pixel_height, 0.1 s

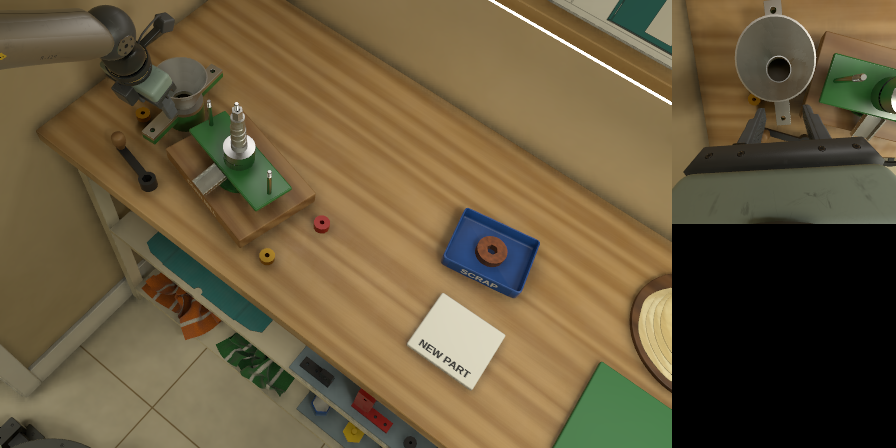R -229 937 754, 14 96 22, 84 0 -54, 53. Base. Camera 1052, 8 87 49, 100 -10 0

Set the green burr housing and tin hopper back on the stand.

R155101113499500501497 B500500500
